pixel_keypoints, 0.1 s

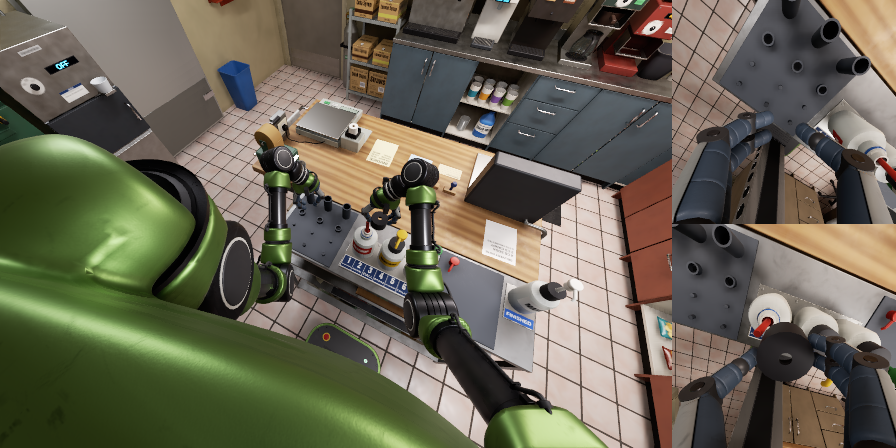R 150 -17 776, 1 50 86, 100 3 -3, 50, tips 0 -34 145, 12 33 146, -12 34 147. L -100 -76 842, 0 51 86, 99 -11 6, 24, tips 0 22 145, 12 -19 147, -12 -21 147. Base. Camera 933, 0 -51 -86

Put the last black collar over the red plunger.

R536461531524491527540492527t500516496i500487498m500486497 L469437500480468501465469500i500500500m500500500 B500500500
